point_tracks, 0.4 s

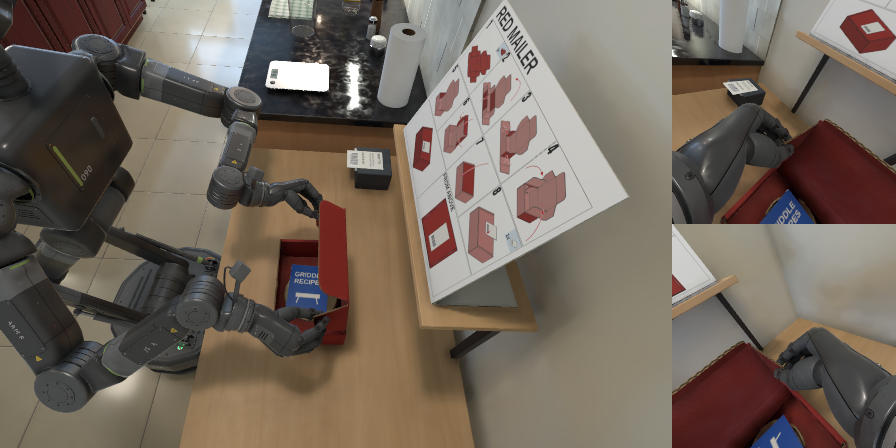R -32 185 667, 68 -6 73, 54 71 -45, 0, tips 17 42 124, 21 56 126, 5 54 124, -12 57 121, -28 50 109. L -37 -22 808, 70 67 23, -50 70 -51, 0, tips 17 -41 124, 21 -55 126, 4 -54 124, -12 -58 121, -28 -52 109. Base. Camera 1647, 7 -56 -82
0: (267.9, 335.8, 0.580)
1: (315.9, 313.2, 0.672)
2: (321.2, 321.7, 0.663)
3: (0.017, 0.042, 0.124)
4: (0.021, 0.056, 0.126)
5: (0.005, 0.054, 0.124)
6: (-0.012, 0.057, 0.121)
7: (-0.028, 0.050, 0.109)
10: (282.2, 178.3, 0.780)
11: (317.3, 216.7, 0.803)
12: (321.7, 211.0, 0.813)
13: (0.017, -0.041, 0.124)
14: (0.021, -0.055, 0.126)
15: (0.004, -0.054, 0.124)
16: (-0.012, -0.058, 0.121)
17: (-0.028, -0.052, 0.109)
base: (0.000, 0.000, 0.000)

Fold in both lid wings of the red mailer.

0: (242.9, 333.8, 0.633)
1: (293.8, 312.7, 0.717)
2: (298.2, 320.6, 0.707)
3: (0.017, 0.059, 0.117)
4: (0.020, 0.042, 0.121)
5: (0.004, 0.050, 0.123)
10: (260.2, 199.4, 0.810)
11: (297.6, 233.3, 0.827)
12: (301.9, 227.2, 0.836)
13: (0.017, -0.057, 0.118)
14: (0.020, -0.044, 0.121)
15: (0.004, -0.051, 0.123)
16: (-0.012, -0.057, 0.121)
base: (0.000, 0.000, -0.001)
